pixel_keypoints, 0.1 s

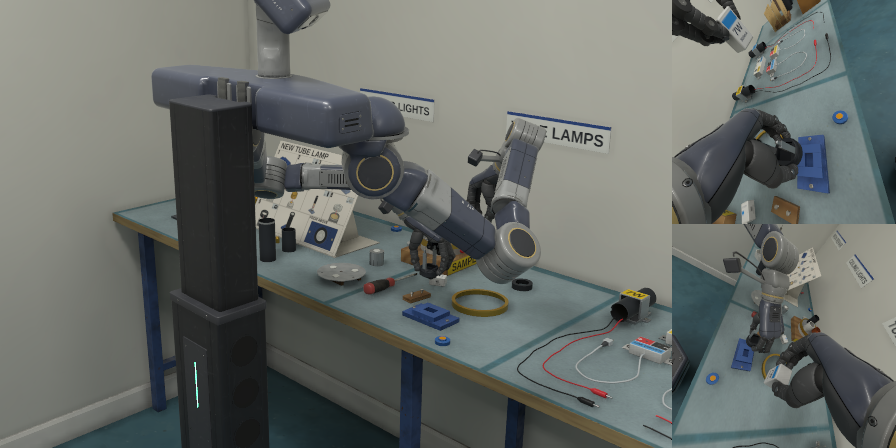R 328 -11 1853, 0 95 31, -41 -28 87, 22, tips 15 29 124, 23 66 126, 6 65 125, -10 43 56, -22 42 50. L 224 105 1988, 0 95 31, -94 -10 33, 40, tips 14 -19 124, 24 -73 125, 6 -74 125, -10 -43 56, -22 -42 51. Base. Camera 858, 0 -95 -31

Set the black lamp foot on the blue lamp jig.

R647414501647493504640488497t503527490i498485495m500485494r500500500l500500500 L593493501583561499601565502t504468490i498517496m500517494r500501500l501500501 B500500500
